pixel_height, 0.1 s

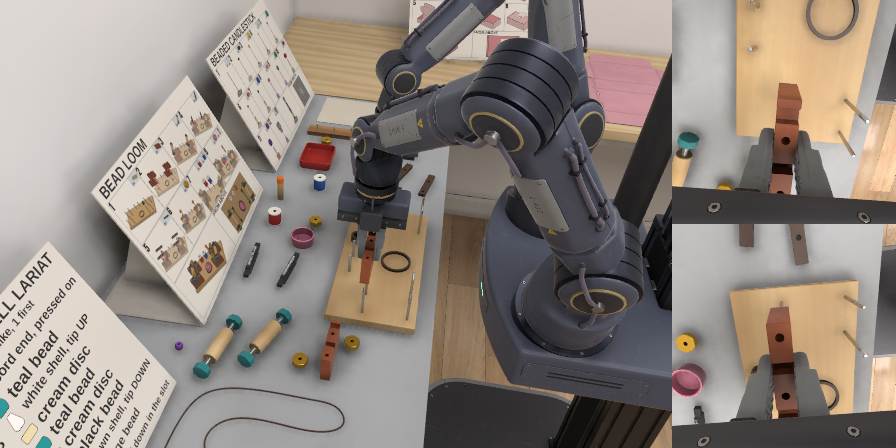R 128 682 1018, 0 100 0, 98 0 -18, 15. L 86 681 797, 0 100 0, 98 0 -19, 16. Base. Camera 813, 3 62 79, 100 -4 0

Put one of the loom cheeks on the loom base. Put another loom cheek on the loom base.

R385180129500500500485 L368253126500500500484 B500500500
